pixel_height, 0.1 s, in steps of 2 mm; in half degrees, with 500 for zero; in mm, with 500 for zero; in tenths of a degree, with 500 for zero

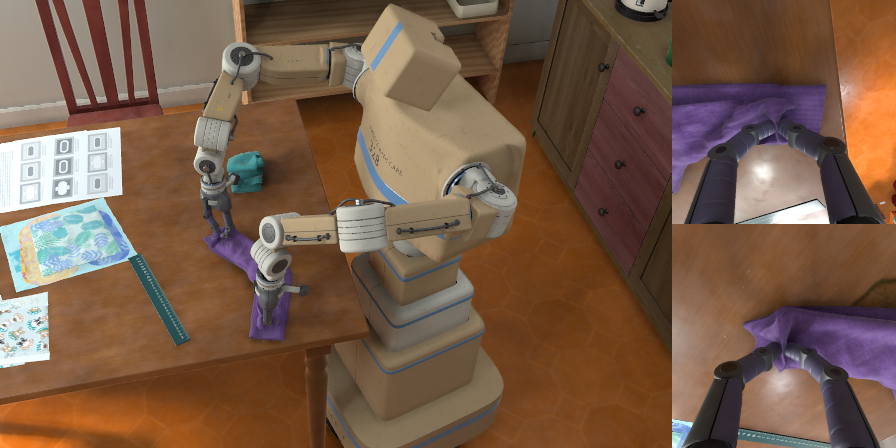R -281 1466 1389, 2 100 -8, 80 -7 -59, 0, tips 0 -9 147, 0 7 147. L -142 1467 1120, -8 99 7, -4 7 -100, 0, tips 0 0 145, 0 -15 146. Base. Camera 2265, 1 72 70, 100 -1 0

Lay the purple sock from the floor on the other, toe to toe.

R220231400500500500506t500489498i500510498 L268316399t500511500i500502499 B500500500
